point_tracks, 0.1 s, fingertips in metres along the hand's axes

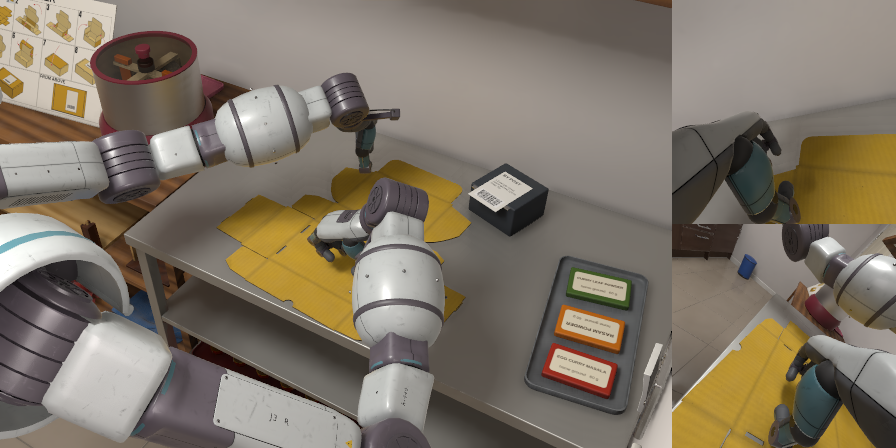R 15 82 1489, 8 66 75, -79 -41 45, 26, tips 24 25 135, 25 89 135, 9 54 93. L 72 -143 1732, 10 78 62, -10 62 -78, 29, tips 24 -24 133, 24 -93 135, 8 -54 93. Base. Camera 1085, -2 -75 -66
0: (338.1, 224.5, 1.399)
1: (352.4, 270.2, 1.479)
2: (333.6, 259.9, 1.499)
3 thumb: (0.024, 0.025, 0.135)
4 index: (0.025, 0.089, 0.135)
5 middle: (0.009, 0.054, 0.093)
10: (362.3, 113.5, 1.658)
11: (365.9, 165.8, 1.713)
12: (367.4, 153.6, 1.751)
13 thumb: (0.024, -0.024, 0.133)
14 index: (0.024, -0.093, 0.135)
15 middle: (0.008, -0.054, 0.093)
base: (0.000, 0.000, 0.000)

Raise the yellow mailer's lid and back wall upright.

0: (338.4, 233.4, 1.414)
1: (352.6, 278.2, 1.493)
2: (333.7, 267.9, 1.514)
3 thumb: (0.024, 0.025, 0.133)
4 index: (0.025, 0.091, 0.135)
5 middle: (0.009, 0.054, 0.092)
10: (361.8, 124.4, 1.675)
11: (365.4, 175.9, 1.729)
12: (366.8, 163.5, 1.768)
15 middle: (0.008, -0.054, 0.092)
